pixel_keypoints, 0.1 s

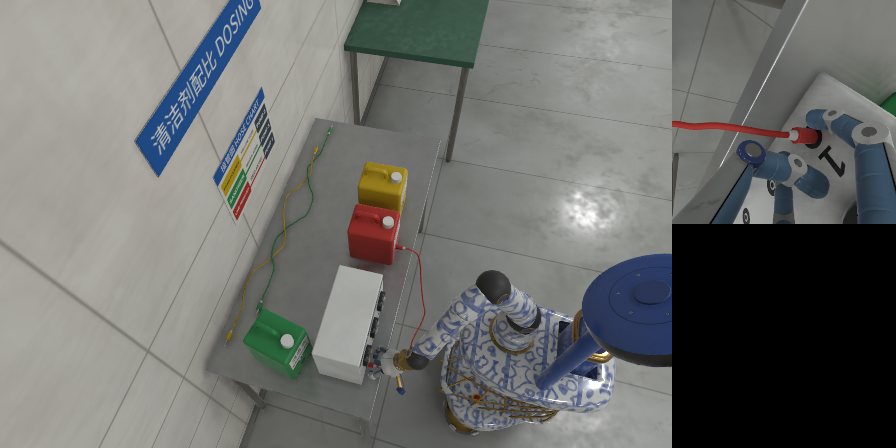R 148 499 1689, -41 35 84, -87 -44 -24, 46, tips 0 28 102, 28 16 146, -28 16 147. Base. Camera 2559, -8 -52 -85

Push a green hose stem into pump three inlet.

R560704495550715494536706496t500500500i500500500m500500500 B500500500
